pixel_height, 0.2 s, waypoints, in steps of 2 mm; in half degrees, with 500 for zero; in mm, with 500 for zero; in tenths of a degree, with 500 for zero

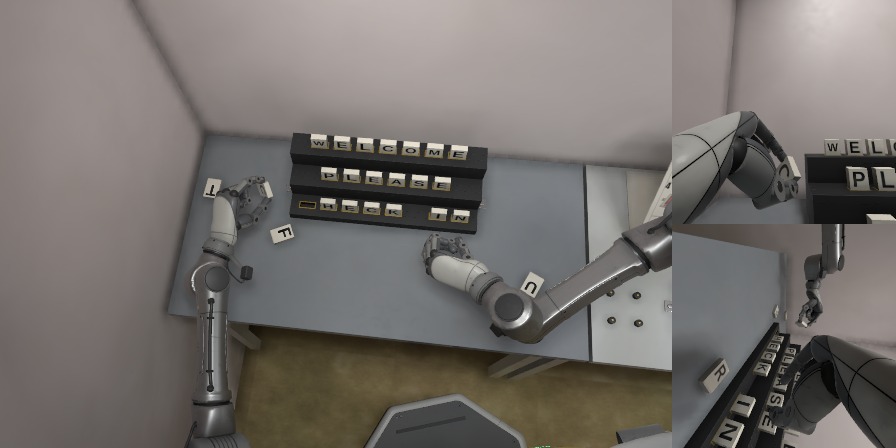R 161 1106 369, 8 56 83, -99 -4 12, 20, tips 14 25 134, 17 76 136, 7 47 80, -11 43 71. L -222 1109 494, 57 49 66, 23 67 -71, 16, tips 15 -29 134, 16 -73 135, 7 -48 68, -11 -46 60. Base. Camera 2088, -5 94 35, 100 6 0

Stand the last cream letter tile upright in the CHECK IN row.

R445241491500500500499t500500500i500500500m500500500r500500500 L274198492516479468485t502481495i503518495m500500500r500500500 B500500500
